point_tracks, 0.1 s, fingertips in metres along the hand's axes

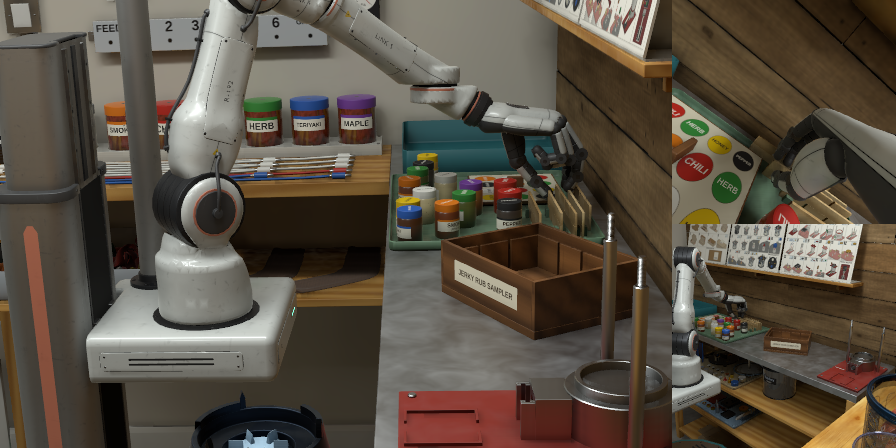R 398 -71 1925, 39 89 22, 92 -38 -12, 17, tips 21 47 177, 33 86 178, 9 86 178, -14 57 94, -30 55 84. Base. Camera 509, -4 -96 -26
0: (531.2, 123.4, 1.899)
1: (545.0, 187.8, 1.928)
2: (564.4, 180.0, 1.923)
3 thumb: (0.021, 0.047, 0.177)
4 index: (0.033, 0.086, 0.178)
5 middle: (0.009, 0.086, 0.178)
6 ring: (-0.014, 0.057, 0.094)
7 little: (-0.030, 0.055, 0.084)
base: (0.000, 0.000, 0.000)

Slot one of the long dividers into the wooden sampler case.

0: (531.1, 125.2, 1.900)
1: (545.0, 189.5, 1.928)
2: (564.3, 181.8, 1.923)
4 index: (0.034, 0.086, 0.179)
6 ring: (-0.014, 0.058, 0.094)
7 little: (-0.031, 0.056, 0.084)
